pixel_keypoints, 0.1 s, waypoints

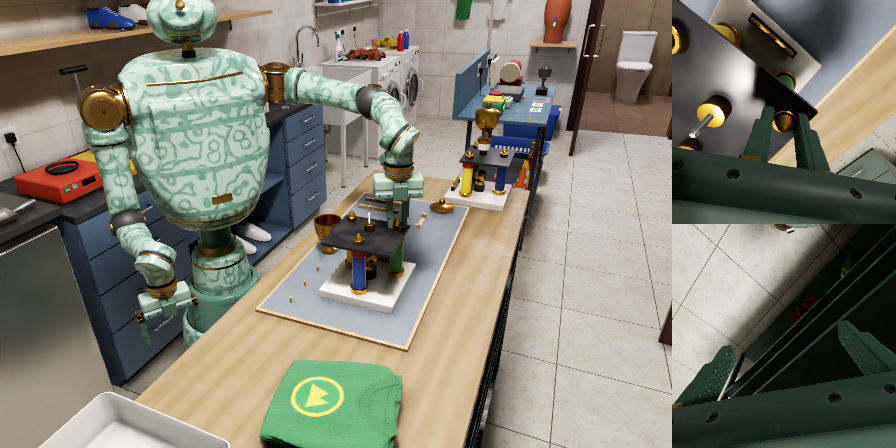R -403 266 1189, 3 88 47, 86 -26 44, 110. L 148 -4 1157, 4 89 46, 100 -4 1, 23. Base. Camera 1581, -3 -89 -46

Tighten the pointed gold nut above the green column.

R328599500 L561427501566498493554494508 B500501500
